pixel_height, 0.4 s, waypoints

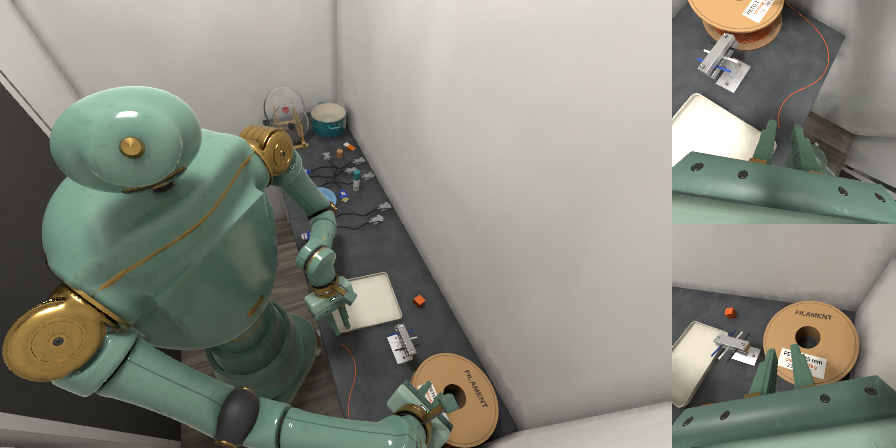R 202 752 127, 53 69 50, 69 0 -72, 20. L 5 777 282, 27 87 -42, -84 0 -55, 22. Base. Camera 897, -1 78 62, 100 1 0

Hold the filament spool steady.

R432393139500501500500 L342329110506501503500 B500500500
